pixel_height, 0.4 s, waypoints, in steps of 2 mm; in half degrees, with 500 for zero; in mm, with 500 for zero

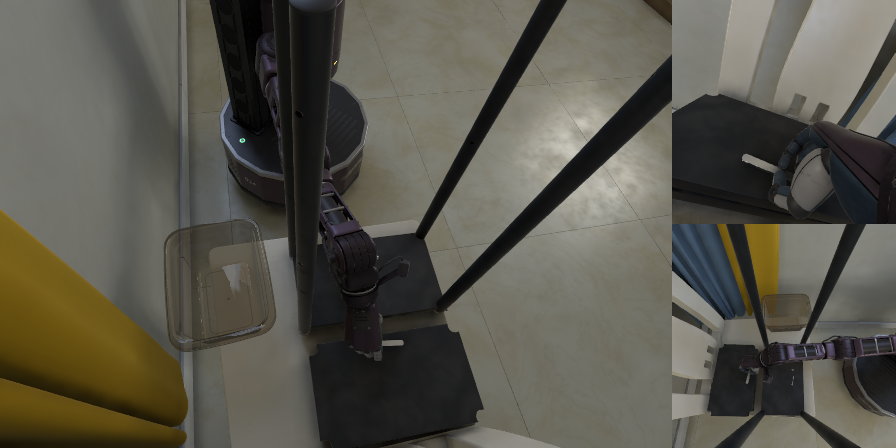R 136 725 158, 33 94 -11, -9 -9 -99, 0, tips 15 28 90, 17 45 93, 5 37 56, -8 35 51, -18 34 46. Camera 1234, 7 86 50, 100 -8 0

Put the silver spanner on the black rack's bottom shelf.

R382324258482496492499t500502499i500497499m500500500r500499500l500500500
